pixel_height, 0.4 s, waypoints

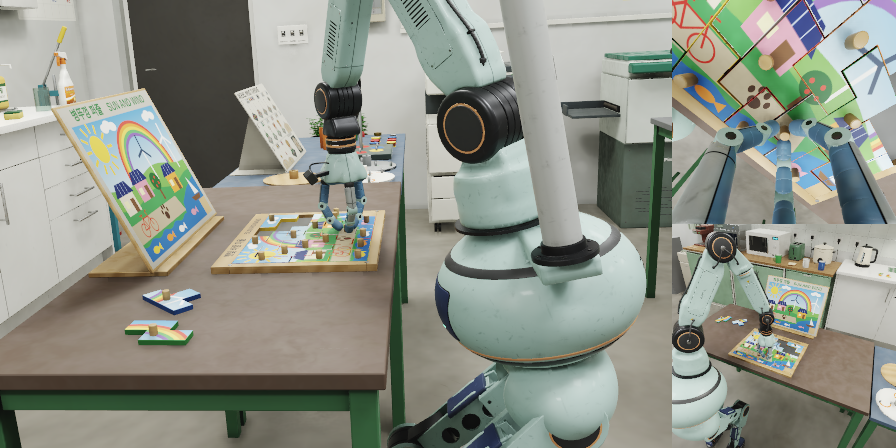R 1 371 1402, 2 100 1, -27 -1 96, 15, tips 0 -15 147, 14 8 146, -14 8 147. Base. Camera 402, -1 26 97, 100 6 0

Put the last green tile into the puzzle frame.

R346221035500500500509t500495500i503503501m496502500 B500500500
